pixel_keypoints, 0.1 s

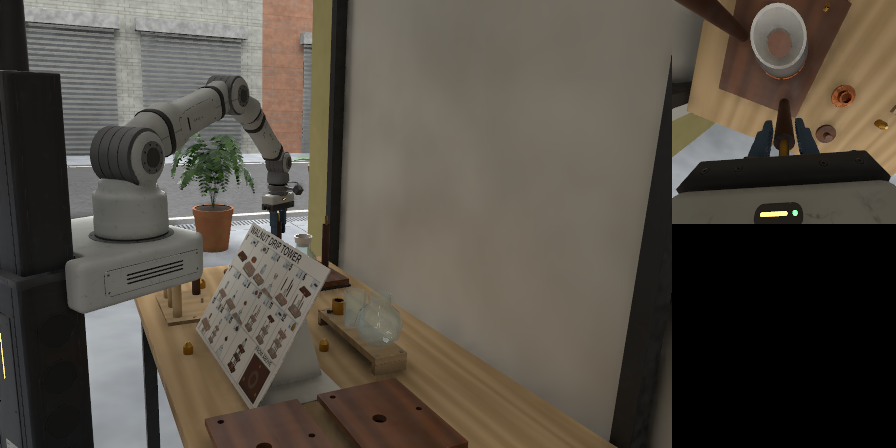R -190 20 1808, -3 97 22, -55 17 -82, 31. Base. Camera 1293, 3 -97 -22

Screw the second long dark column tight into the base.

R442454500443505502441510498 B500500500
